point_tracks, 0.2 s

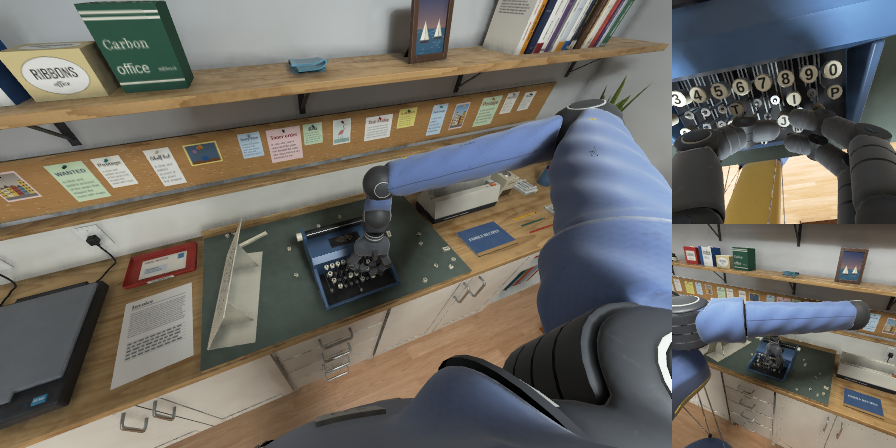R 113 162 839, 0 71 71, 99 -8 8, 7, tips 0 -16 159, 15 14 161, -15 11 160. Base. Head -20 45. Camera 799, 0 -70 -71
0: (370.4, 247.2, 0.754)
1: (363.1, 269.0, 0.838)
2: (370.5, 268.3, 0.840)
3: (0.000, -0.016, 0.159)
4: (0.015, 0.014, 0.161)
5: (-0.015, 0.011, 0.160)
base: (0.000, 0.000, 0.000)
head: (-0.348, 0.785)

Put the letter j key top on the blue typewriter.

0: (370.4, 247.3, 0.755)
1: (363.4, 269.1, 0.839)
2: (370.3, 268.4, 0.841)
3: (0.000, -0.015, 0.159)
4: (0.015, 0.012, 0.159)
5: (-0.015, 0.012, 0.160)
head: (-0.347, 0.784)
